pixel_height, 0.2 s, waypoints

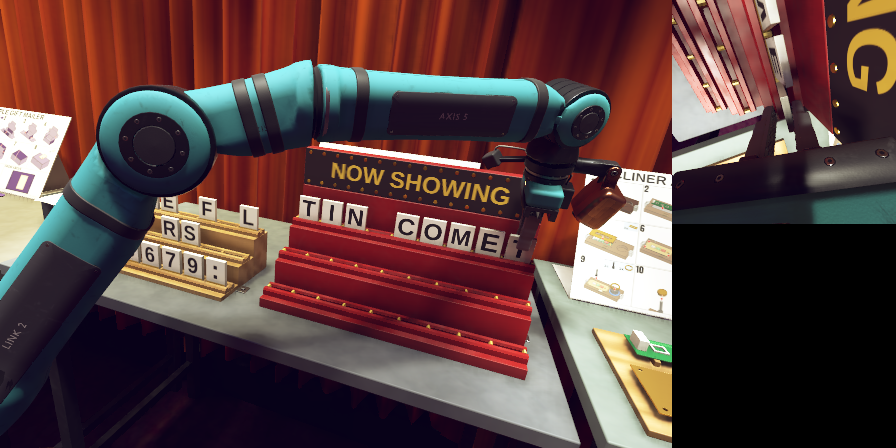R 353 211 629, 8 97 25, 32 -26 91, 20. Camera 400, 3 32 95, 100 -9 0

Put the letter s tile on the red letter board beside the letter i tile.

R522235191508500496500
